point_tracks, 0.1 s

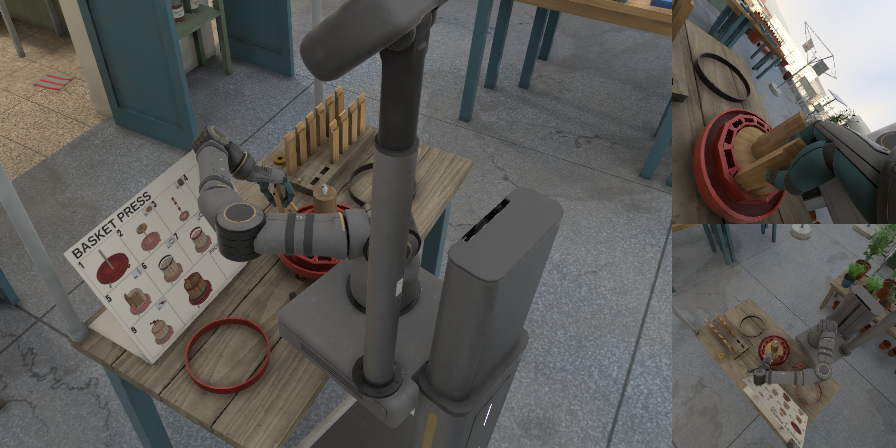R -129 -52 1417, 21 77 60, 98 -15 -15, 10, tips 14 26 104, 18 48 105, 3 48 104. Base. Camera 1108, 0 -71 -70
0: (265.9, 157.9, 1.345)
1: (274.0, 201.7, 1.419)
2: (286.3, 199.7, 1.415)
3: (0.014, 0.026, 0.104)
4: (0.018, 0.048, 0.105)
5: (0.003, 0.048, 0.104)
base: (0.000, 0.000, 0.000)

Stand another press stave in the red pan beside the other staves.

0: (276.9, 161.8, 1.341)
1: (281.0, 204.1, 1.419)
2: (289.4, 203.6, 1.417)
3: (0.014, 0.030, 0.103)
4: (0.018, 0.046, 0.104)
5: (0.003, 0.047, 0.104)
